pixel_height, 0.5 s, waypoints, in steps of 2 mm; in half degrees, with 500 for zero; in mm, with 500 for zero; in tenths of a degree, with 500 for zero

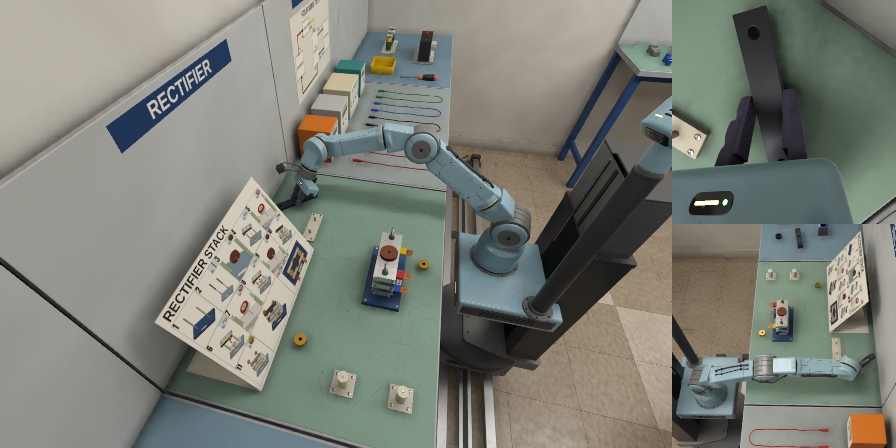R -167 782 881, -49 83 -26, -48 0 88, 27. Base. Camera 1684, -2 73 69, 100 3 0

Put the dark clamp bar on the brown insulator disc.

R313179526499468500473 B500500500
